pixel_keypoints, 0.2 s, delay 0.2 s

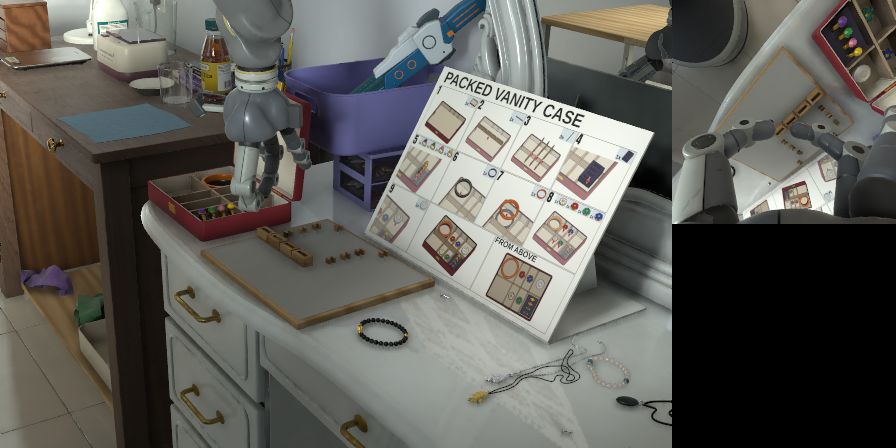R -111 -38 1386, 0 89 45, 27 -44 86, 17, tips 0 -23 158, 30 125 156, 0 18 160, -30 124 158. Camera 613, 2 -92 -39

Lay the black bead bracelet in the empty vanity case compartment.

R459379432452505435470496426t500503499i500499501m500497499r500500500
